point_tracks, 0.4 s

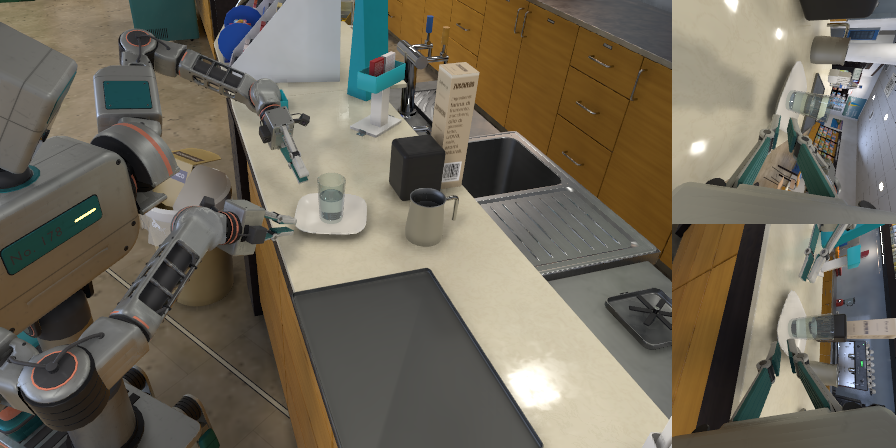R -109 4 1238, 54 -2 84, 29 -93 -21, 14. L -87 -126 1418, 43 83 -37, 16 -47 -87, 14. Camera 785, 1 -81 -59
0: (248.7, 226.1, 1.138)
1: (283.4, 231.8, 1.242)
2: (287.5, 217.5, 1.235)
10: (281.9, 136.0, 1.462)
11: (301.3, 169.0, 1.403)
12: (299.8, 176.5, 1.433)

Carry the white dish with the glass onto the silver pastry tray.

0: (251.9, 228.8, 1.151)
1: (286.2, 233.7, 1.255)
2: (290.3, 219.6, 1.247)
10: (278.7, 141.3, 1.460)
11: (300.4, 174.2, 1.404)
12: (297.8, 181.7, 1.433)
